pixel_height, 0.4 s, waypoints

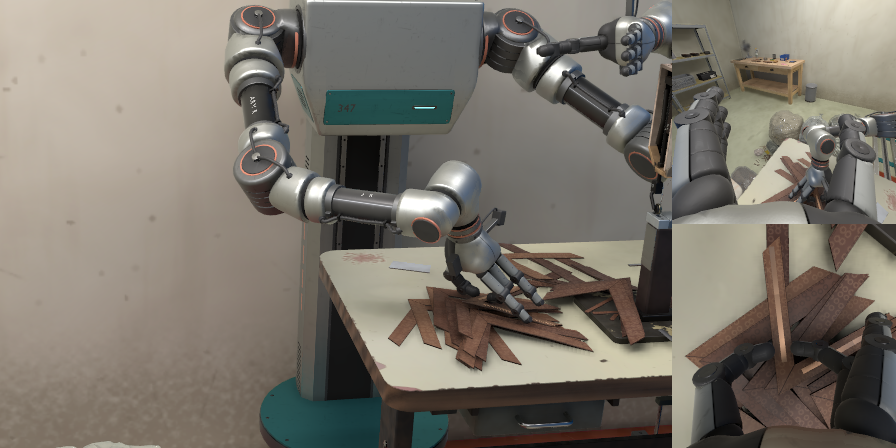R 290 754 1746, 34 90 27, 75 -9 -66, 16, tips 0 -19 129, 23 92 138, 0 15 131, -23 96 135. L 402 320 1710, -71 7 -70, -69 12 72, 126, tips 0 76 145, 23 -74 147, 0 -74 147, -23 -74 147. Camera 772, 2 34 94, 100 -5 0

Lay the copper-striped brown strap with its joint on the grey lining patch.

R485273061500500500485t500502499i500500500m500496498r500497502 L586052452
